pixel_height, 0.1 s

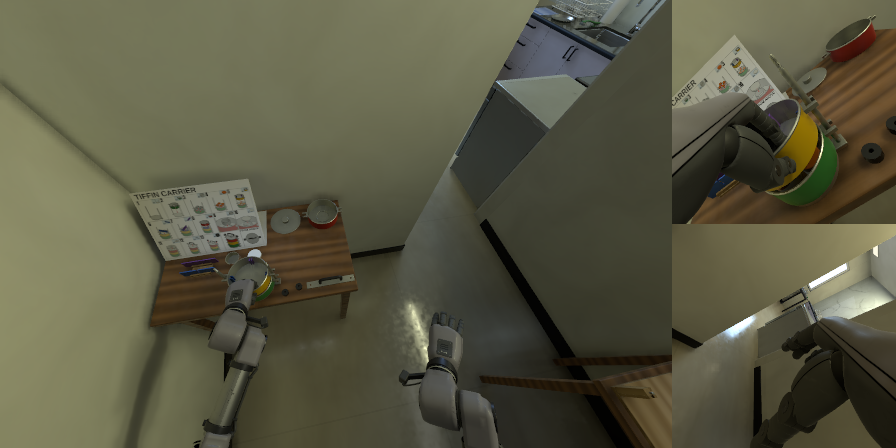R 303 731 73, 45 88 17, 18 -27 95, 96, tips 15 -12 123, 26 105 124, 5 106 125, -16 106 122, -40 102 103. L -281 778 215, -6 97 22, 14 23 -96, 0, tips 15 -41 123, 21 -55 125, 5 -51 123, -12 -61 121, -31 -59 109. Base. Head 12 58. Camera 886, 0 84 54, 100 0 0

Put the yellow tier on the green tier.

R438336156t500500500 L254292101500500500500t506456469i497533479m500513492r501509496l497502500
